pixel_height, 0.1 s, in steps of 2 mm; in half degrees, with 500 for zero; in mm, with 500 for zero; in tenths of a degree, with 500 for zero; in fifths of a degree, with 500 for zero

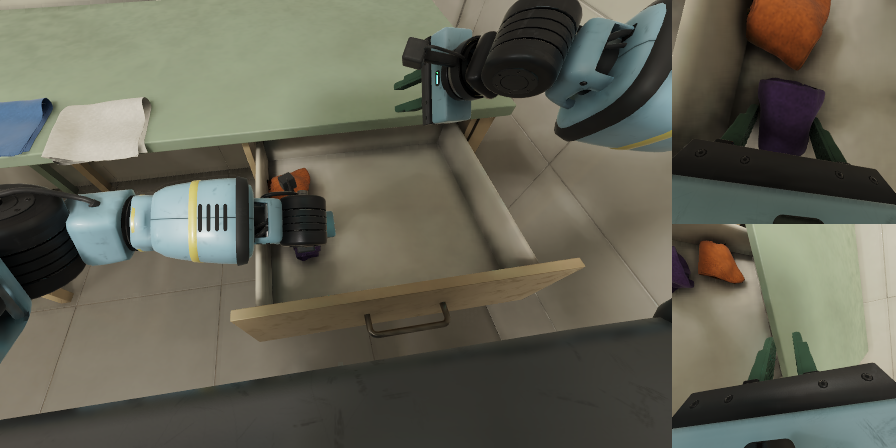R 114 284 432, -40 67 63, -10 -72 69, 25. L -71 526 308, -11 89 44, 99 4 16, 69. Base. Head -8 58. Camera 1178, 0 85 53, 100 0 0

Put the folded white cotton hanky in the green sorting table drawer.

R402096447 L301230327499495508500 E500500
